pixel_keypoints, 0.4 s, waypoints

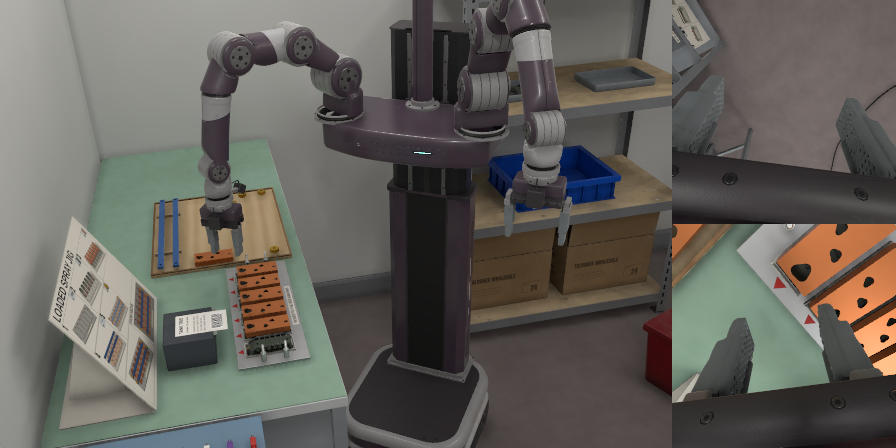R -277 63 1846, 6 88 48, 95 8 -28, 55. L 401 18 1464, 5 88 48, 91 16 -39, 94. Base. Camera 1031, -5 -88 -48

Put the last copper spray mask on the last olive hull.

R373453539376504547384522528 L701431500726519500669505500 B500500500
